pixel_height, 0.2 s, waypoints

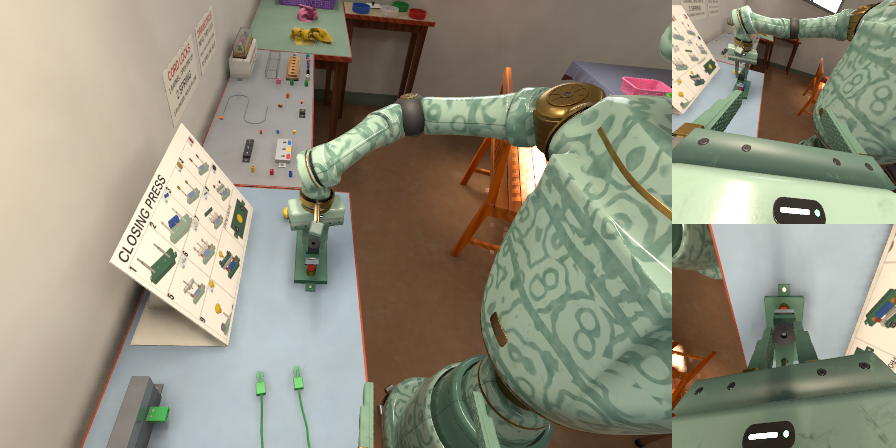R 10 619 567, 1 100 0, -97 0 -25, 27. L 139 424 160, 10 18 98, 99 -10 -9, 110. Base. Camera 738, 7 70 72, 100 -10 0

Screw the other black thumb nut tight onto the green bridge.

R312243120499500501511 L421401315500500500500 B500500500
